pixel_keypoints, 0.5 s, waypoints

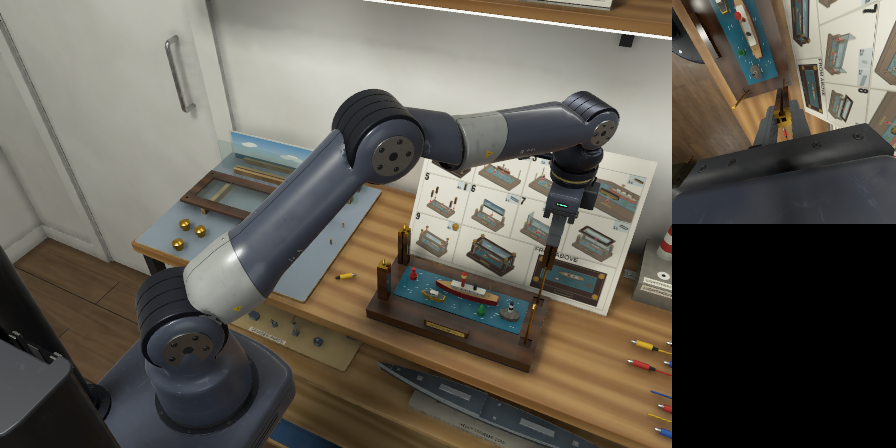R 379 17 970, 6 75 66, 45 -61 65, 20. Base. Camera 877, -6 -75 -66

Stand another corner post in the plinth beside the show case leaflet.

R725468539710551543712540529 B500500500
